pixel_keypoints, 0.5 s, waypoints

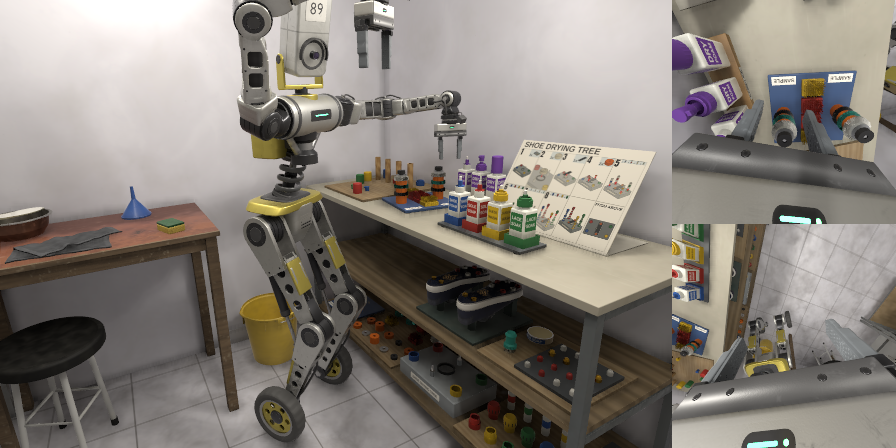R 91 -369 978, 4 95 30, -50 28 -82, 110. L 434 -259 1625, 5 98 21, -100 5 0, 56. Base. Camera 1231, -4 -95 -30

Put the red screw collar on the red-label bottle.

L609341507600390502619388509
